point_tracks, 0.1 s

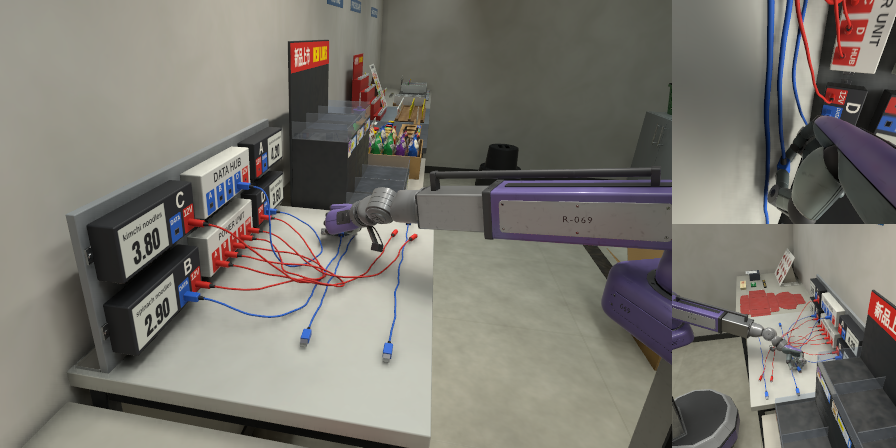R 15 25 1222, 10 25 96, -100 2 9, 0, tips 18 35 104, 19 60 104, 7 32 72, -8 28 67, -17 30 58. Base. Camera 1354, 2 -92 -39
0: (336.4, 221.1, 1.107)
1: (344.3, 232.3, 1.222)
2: (336.9, 232.4, 1.223)
3: (0.018, 0.035, 0.104)
4: (0.019, 0.060, 0.104)
5: (0.007, 0.032, 0.072)
6: (-0.008, 0.028, 0.067)
7: (-0.017, 0.030, 0.058)
base: (0.000, 0.000, 0.000)

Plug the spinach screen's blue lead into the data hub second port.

0: (337.9, 208.1, 1.092)
1: (344.0, 220.4, 1.207)
2: (336.4, 220.7, 1.208)
3: (0.018, 0.041, 0.100)
4: (0.020, 0.052, 0.100)
5: (0.007, 0.032, 0.070)
6: (-0.008, 0.028, 0.065)
7: (-0.016, 0.031, 0.058)
